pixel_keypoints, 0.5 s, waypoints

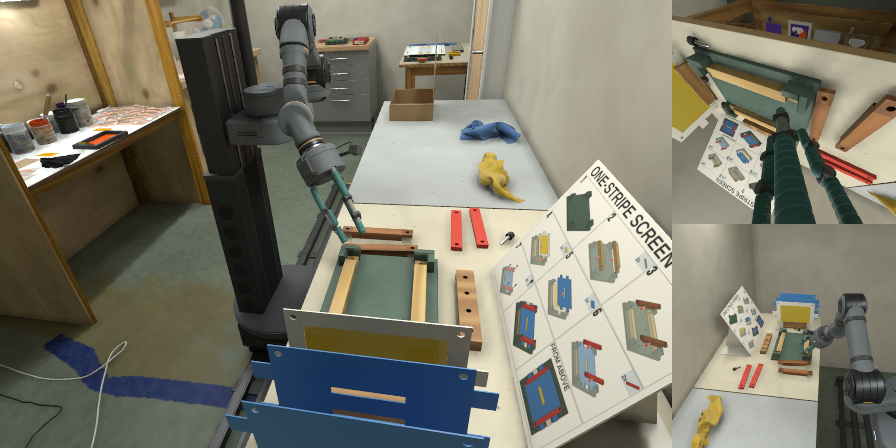R 41 15 898, 45 89 -11, -37 30 88, 44. Base. Camera 572, -7 -85 -52

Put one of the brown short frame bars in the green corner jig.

R491430561535469608517490583
